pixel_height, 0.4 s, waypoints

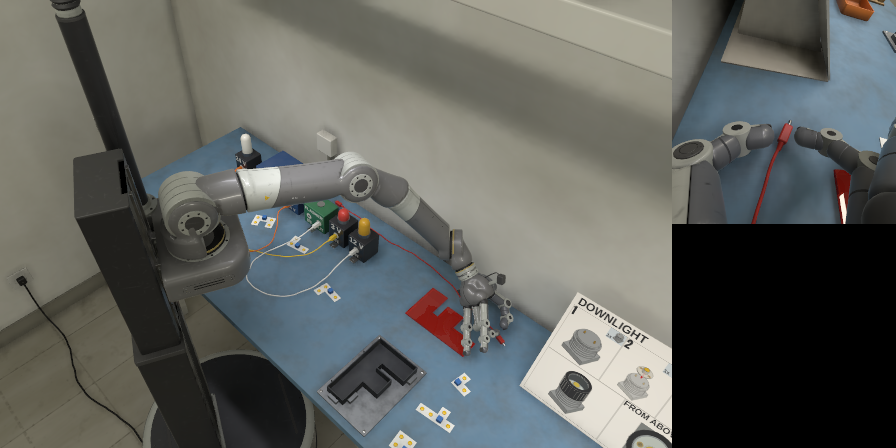R 452 1291 862, 49 58 -65, -70 -18 -69, 20, tips 0 -23 158, 30 123 159, 0 21 160, -30 125 157. Base. Camera 1324, 0 71 71, 100 1 0

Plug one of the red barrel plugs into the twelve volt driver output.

R500338013498506502501t500499500i500502498m500501500r500500500 B500500500
